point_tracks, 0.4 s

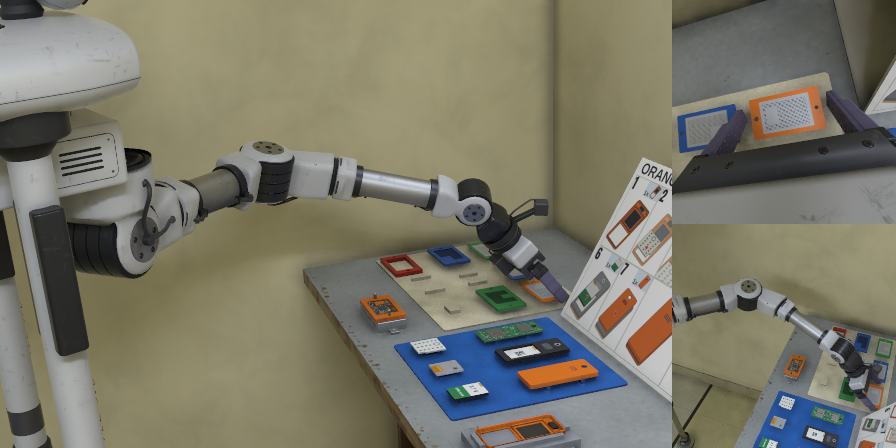R 378 108 1740, 64 65 41, 28 29 -91, 107. Base. Camera 703, -7 -95 -32
0: (506.0, 239.8, 1.691)
1: (527.5, 270.6, 1.798)
2: (561.2, 295.0, 1.682)
base: (0.000, 0.000, 0.000)

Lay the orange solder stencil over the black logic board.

0: (506.0, 240.2, 1.692)
1: (529.4, 272.4, 1.791)
2: (558.9, 293.8, 1.690)
